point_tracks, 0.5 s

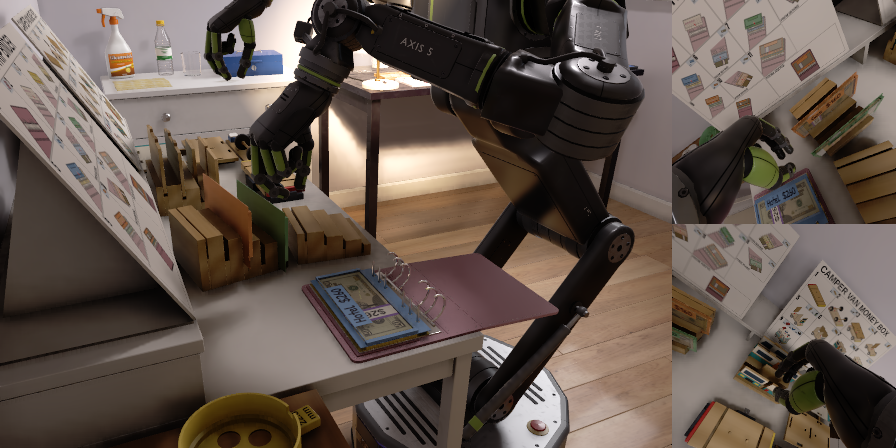R -191 -284 1053, 0 91 41, -92 16 -35, 12, tips 15 34 124, 23 60 126, 6 61 125, -10 40 66, -21 39 59. L -62 -54 761, 14 84 52, 90 -33 29, 11, tips 15 -34 124, 24 -60 126, 6 -60 125, -10 -40 66, -22 -39 59. Base. Camera 418, 0 -91 -41
0: (227.7, 1.7, 1.004)
1: (241.0, 70.2, 1.058)
2: (224.2, 71.2, 1.047)
3: (0.015, 0.034, 0.124)
4: (0.023, 0.060, 0.126)
5: (0.006, 0.061, 0.125)
6: (-0.010, 0.040, 0.066)
7: (-0.021, 0.039, 0.059)
10: (270.9, 97.7, 0.699)
11: (299.3, 179.4, 0.766)
12: (278.0, 186.5, 0.757)
13: (0.015, -0.034, 0.124)
14: (0.024, -0.060, 0.126)
15: (0.006, -0.060, 0.125)
16: (-0.010, -0.040, 0.066)
17: (-0.022, -0.039, 0.059)
base: (0.000, 0.000, 0.000)

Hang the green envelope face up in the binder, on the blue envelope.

0: (227.6, 1.8, 1.004)
1: (240.9, 70.2, 1.059)
2: (224.2, 71.2, 1.047)
10: (274.2, 79.0, 0.782)
11: (275.9, 162.2, 0.832)
12: (256.3, 162.5, 0.816)
15: (0.006, -0.059, 0.125)
17: (-0.021, -0.039, 0.060)
